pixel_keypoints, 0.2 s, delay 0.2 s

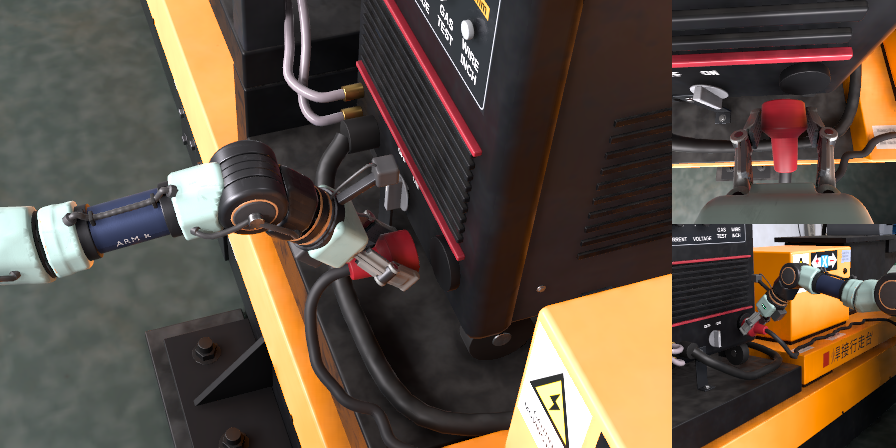R 66 37 1269, 66 31 68, 31 71 -63, 54. Base. Camera 1594, 2 -67 -75

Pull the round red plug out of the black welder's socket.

R484497498545517496564579501 B500500500
